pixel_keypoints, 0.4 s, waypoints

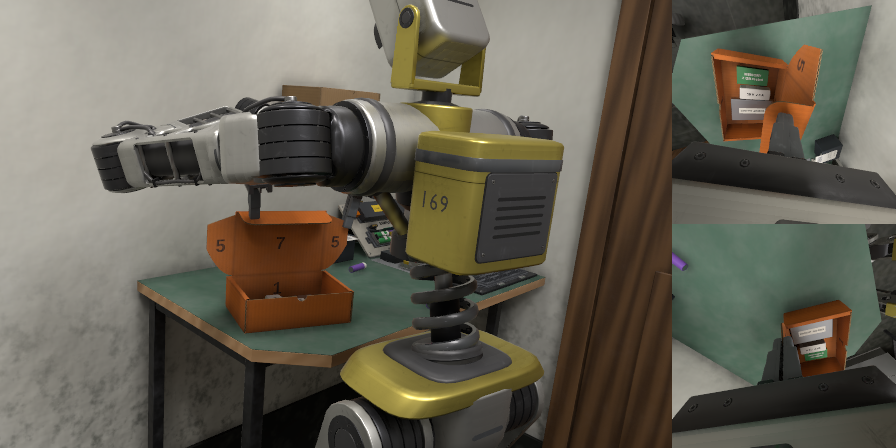R 25 -3 1296, -28 95 14, 39 25 -89, 2. L -169 -24 1156, -7 85 52, -35 -51 79, 0. Base. Camera 1257, 8 -97 -21

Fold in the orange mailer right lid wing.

R525422501509496498512498503 L370390502376468502381481472 B500500500
